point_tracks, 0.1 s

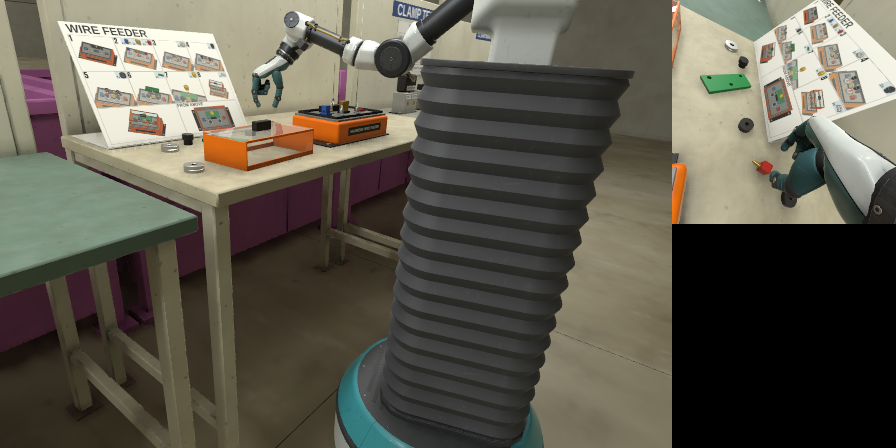R -210 -366 1257, -6 92 38, -95 6 -30, 20, tips 15 22 124, 15 71 125, 6 43 74, -10 40 66, -22 39 59. Base. Camera 1089, 6 -92 -38
0: (265.6, 59.4, 1.212)
1: (272.2, 102.1, 1.263)
2: (258.9, 101.7, 1.251)
3: (0.015, 0.022, 0.124)
4: (0.015, 0.071, 0.125)
5: (0.006, 0.043, 0.074)
6: (-0.010, 0.040, 0.066)
7: (-0.022, 0.039, 0.059)
base: (0.000, 0.000, 0.000)

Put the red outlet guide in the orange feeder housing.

0: (265.8, 59.4, 1.211)
1: (272.6, 102.1, 1.263)
2: (259.2, 101.8, 1.251)
5: (0.006, 0.044, 0.074)
7: (-0.021, 0.039, 0.059)
base: (-0.001, 0.002, 0.000)
